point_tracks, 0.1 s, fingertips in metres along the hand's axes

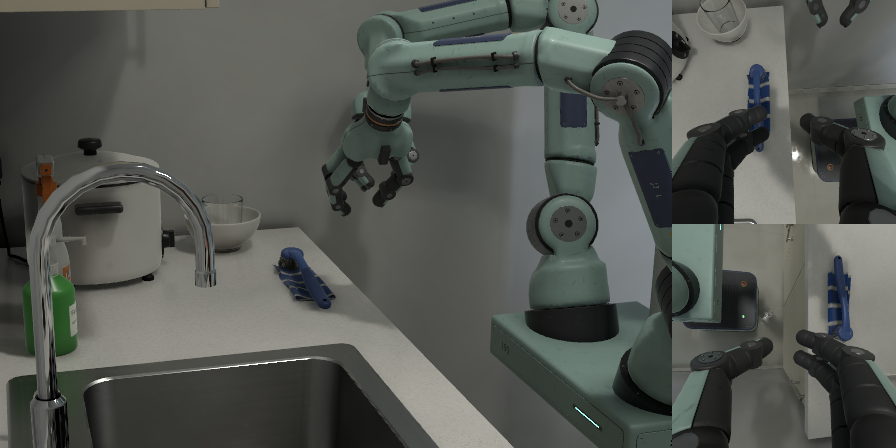R 82 -83 2103, -3 99 -14, -96 -7 -26, 28, tips 0 -26 177, 15 25 178, -15 24 178. L 43 -44 1879, -17 68 72, 96 -6 28, 41, tips 0 33 176, 15 -31 178, -15 -32 178. Camera 1544, 1 -96 -27
0: (380.4, 116.1, 2.120)
1: (390.9, 179.5, 2.110)
2: (366.5, 177.6, 2.097)
3 thumb: (0.000, -0.026, 0.177)
4 index: (0.015, 0.025, 0.178)
5 middle: (-0.015, 0.024, 0.178)
10: (374.7, 144.8, 1.793)
11: (378.1, 195.8, 1.888)
12: (343.3, 197.8, 1.870)
13 thumb: (0.000, 0.033, 0.176)
14 index: (0.015, -0.031, 0.178)
15 middle: (-0.015, -0.032, 0.178)

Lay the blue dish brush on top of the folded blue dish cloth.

0: (380.5, 116.1, 2.120)
1: (391.1, 179.6, 2.110)
2: (366.4, 177.6, 2.097)
10: (385.1, 138.6, 1.777)
11: (388.8, 190.5, 1.871)
12: (353.7, 192.8, 1.854)
13 thumb: (0.000, 0.032, 0.176)
